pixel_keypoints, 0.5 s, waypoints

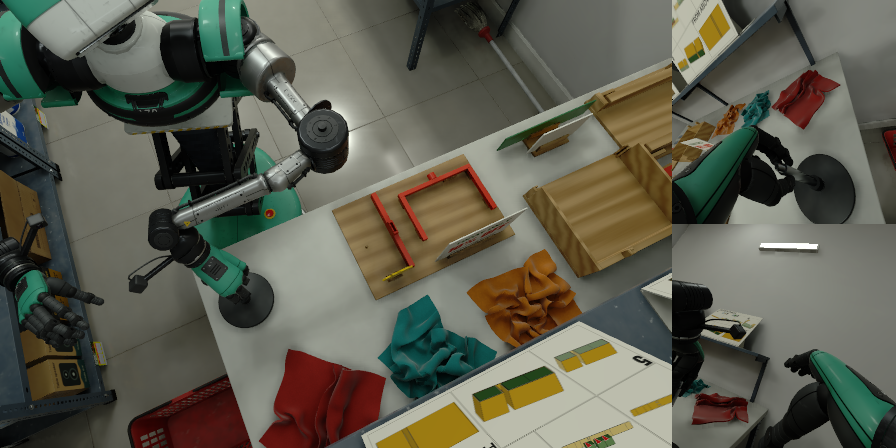R -469 170 732, 78 50 38, 31 22 -93, 96, tips 15 -12 123, 21 106 124, 4 106 125, -13 107 122, -28 104 102. L -226 143 838, 0 34 94, -82 -54 20, 9, tips 14 -33 124, 23 -58 124, 6 -57 123, -9 -40 63, -21 -39 56. Base. Camera 1791, 0 -33 -94

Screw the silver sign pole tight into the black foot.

R186590500t500500500i500500500m500500500r500500500 L381580499396591500397604499t501488497i500504499m500502500r500499494l500499496 B500500500
